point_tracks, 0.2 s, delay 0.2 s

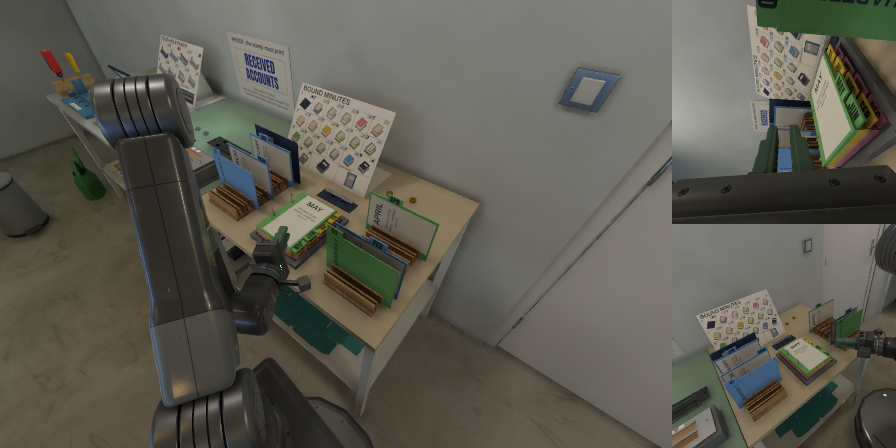R -130 25 731, 15 -66 74, 13 75 65, 12. Base. Head -44 45. Camera 1463, 0 -70 -71
0: (267.6, 270.5, 0.643)
1: (281.2, 228.2, 0.720)
2: (284.4, 237.7, 0.741)
base: (0.000, 0.000, 0.000)
head: (-0.773, 0.787)

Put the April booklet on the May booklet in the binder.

0: (285.8, 236.6, 0.585)
1: (286.8, 192.3, 0.658)
2: (294.2, 204.4, 0.684)
